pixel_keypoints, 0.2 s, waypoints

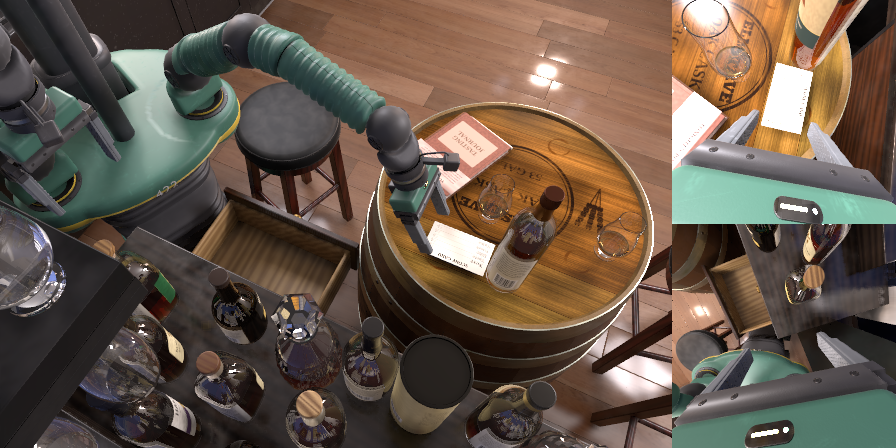R -398 -71 783, 4 50 86, -53 74 -41, 110. L 191 8 970, 41 61 67, -44 78 -44, 84. Base. Camera 1172, -4 -50 -86

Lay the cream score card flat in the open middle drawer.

R207356500 L580454513588545512607483511 B500500500
